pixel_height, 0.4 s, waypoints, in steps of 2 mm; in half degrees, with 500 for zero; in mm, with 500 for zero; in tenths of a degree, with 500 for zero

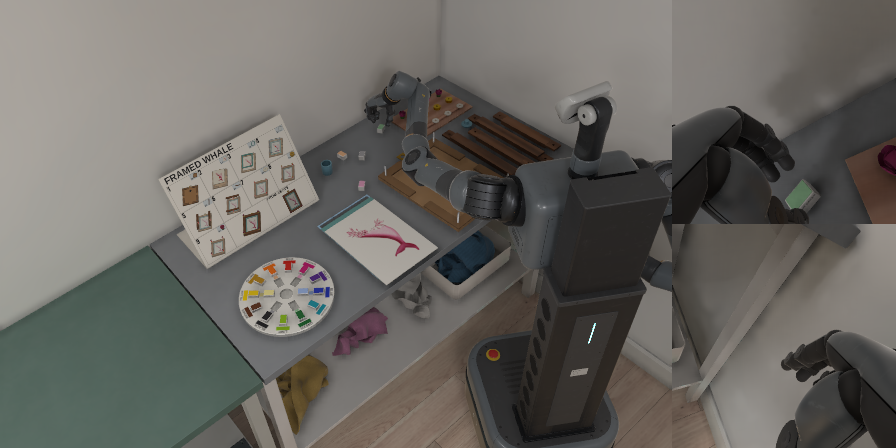R 626 1582 1423, -1 100 1, 28 -1 96, 96, tips 17 -13 122, 29 106 123, 6 107 125, -18 107 121. L 23 1405 1837, 0 100 0, 77 0 -63, 37, tips 16 -20 123, 26 -74 124, 6 -73 124, -13 -40 67. Base. Camera 2252, -7 72 69, 100 10 0

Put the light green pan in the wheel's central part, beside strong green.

R579229335t500500500r500500500 L380123415500498501501t500501500i500500500m500500500r500500500 B500500500
